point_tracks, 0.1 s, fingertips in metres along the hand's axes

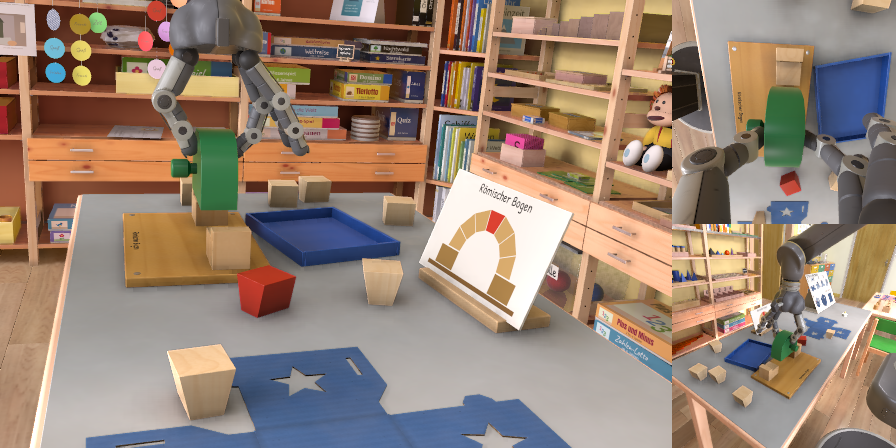R -155 -108 906, -6 96 28, 96 -2 29, 38, tips 0 -32 175, 30 105 171, 0 29 177, -30 105 171. Base. Camera 1041, 7 -96 -28
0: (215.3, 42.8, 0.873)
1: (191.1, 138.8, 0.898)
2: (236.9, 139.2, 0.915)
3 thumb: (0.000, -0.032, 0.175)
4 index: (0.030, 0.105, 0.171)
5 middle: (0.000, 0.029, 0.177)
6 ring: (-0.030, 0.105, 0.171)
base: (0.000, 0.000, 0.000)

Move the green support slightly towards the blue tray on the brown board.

0: (219.7, 48.9, 0.877)
1: (201.2, 144.5, 0.904)
2: (235.3, 144.7, 0.916)
3 thumb: (0.000, -0.011, 0.168)
4 index: (0.030, 0.097, 0.176)
5 middle: (0.000, -0.003, 0.165)
6 ring: (-0.030, 0.097, 0.176)
